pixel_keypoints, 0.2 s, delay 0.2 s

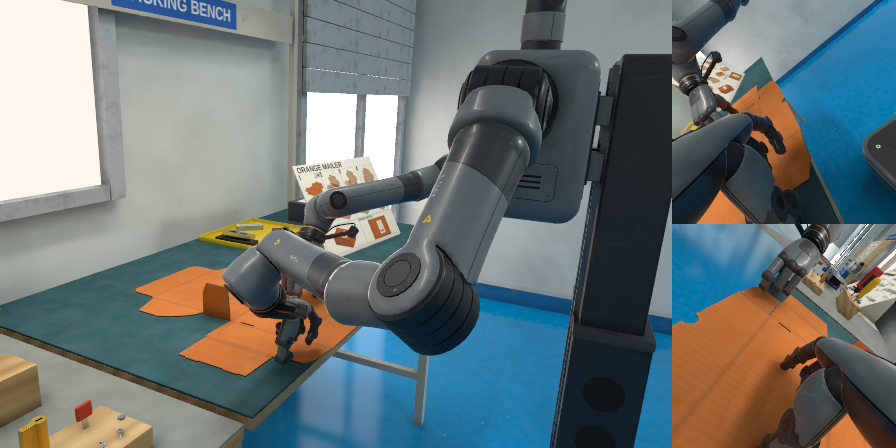R -76 175 1188, -4 97 23, -48 19 -86, 64, tips 17 -9 122, 28 99 125, 6 44 75, -13 40 67. L -72 235 954, 2 94 34, -41 32 -85, 27, tips 18 -17 107, 27 -76 109, 6 -44 75, -13 -40 67. Base. Camera 1299, 4 -97 -24

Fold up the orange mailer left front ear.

R469544504475610500459625511t499504501i499489502m500500500r500500500 L459612513455708510468686514t500500500i500500500m500500499r500500499 B500500500
